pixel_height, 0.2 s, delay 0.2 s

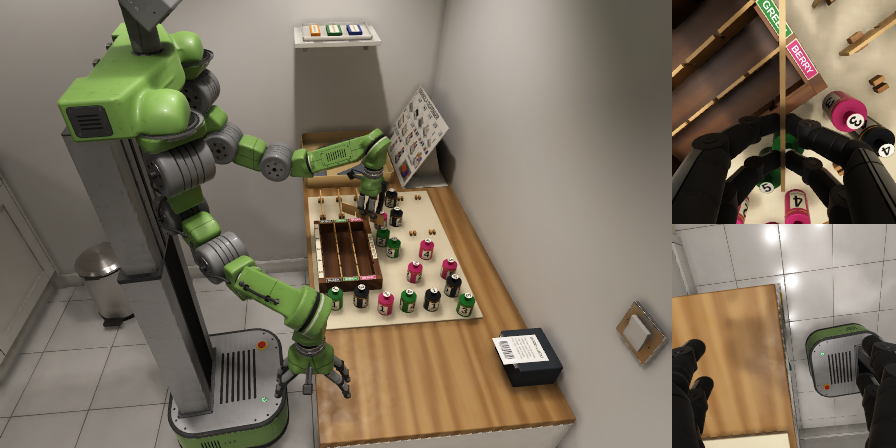R -50 859 493, 0 100 0, -100 0 0, 126, tips 18 -74 147, 18 74 147, -18 74 147, -18 -74 147. L 117 862 1112, 1 100 0, 53 0 85, 0, tips 18 6 146, 18 -8 146, -18 -7 147, -18 7 146. Base. Camera 992, 0 63 77, 100 0 0

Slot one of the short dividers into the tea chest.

R312384133i500500500m500500500 L366225121499465500501t500479488i500529482m500532479r500469480 B500500500
